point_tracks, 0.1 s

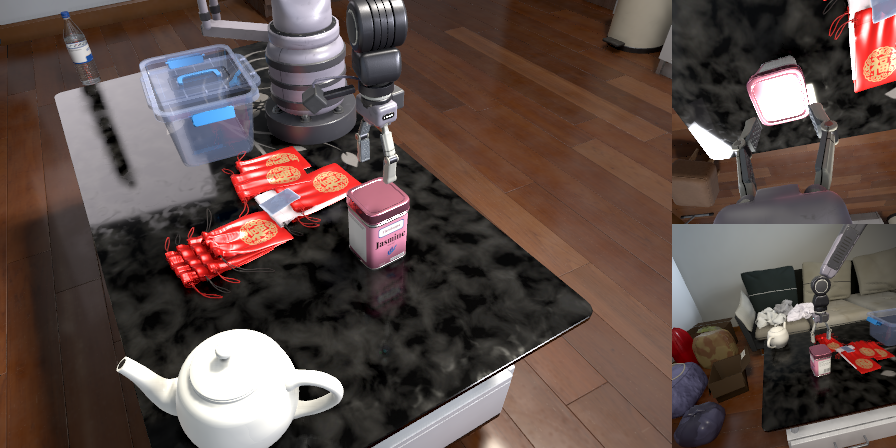R 58 -88 731, 5 74 67, -51 -56 65, 53. Camera 1026, -5 -74 -67
0: (375.2, 84.8, 0.650)
1: (390.0, 174.4, 0.707)
2: (361.2, 150.0, 0.755)

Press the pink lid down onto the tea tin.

0: (370.8, 50.3, 0.636)
1: (386.2, 144.4, 0.693)
2: (357.1, 121.5, 0.741)
